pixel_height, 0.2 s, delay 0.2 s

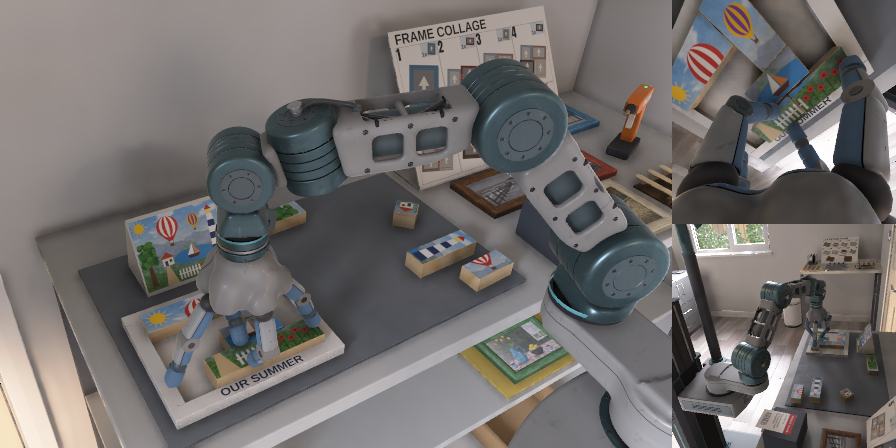R -82 602 565, 0 100 0, 55 0 -83, 20, tips 0 -20 156, 97 0 156, 0 19 156, -99 0 156. Camera 655, 3 58 81, 100 -5 0

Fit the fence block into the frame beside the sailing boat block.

R246343056500500500525t500486501i522500487m500515501r481500488
